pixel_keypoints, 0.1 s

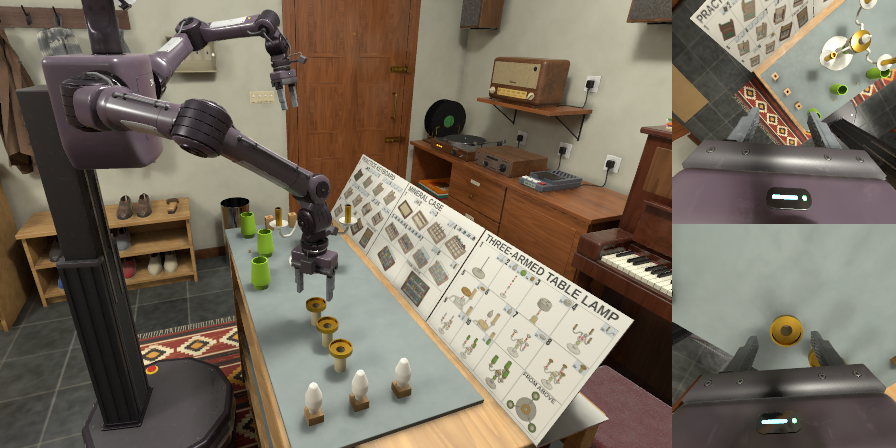R -56 177 1072, -2 91 41, 90 19 -38, 76. L -171 -438 1510, 18 93 33, -39 37 -84, 70. Base. Camera 714, 1 -91 -41

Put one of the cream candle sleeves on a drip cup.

R478542500463595500495609500 L446271500 B500500500
